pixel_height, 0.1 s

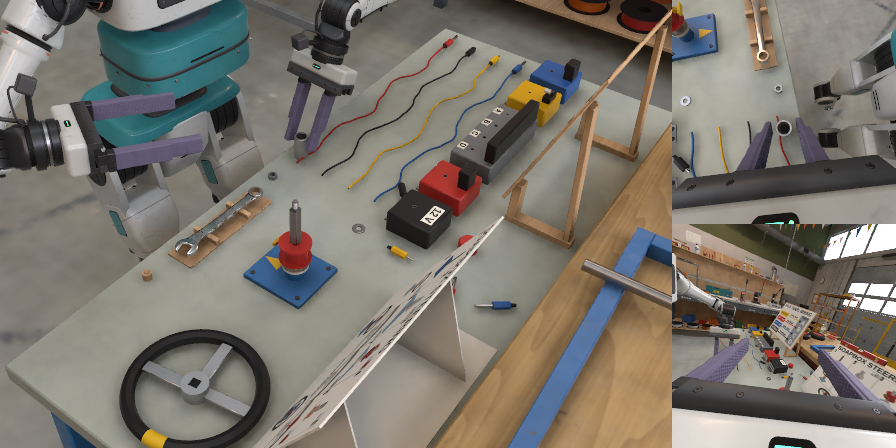R -201 678 935, 91 7 41, 42 -12 -90, 128. L -36 956 1270, -27 91 -32, -78 -1 63, 44. Base. Camera 997, 2 68 73, 100 -3 0

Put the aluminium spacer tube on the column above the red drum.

L300139040500500500500
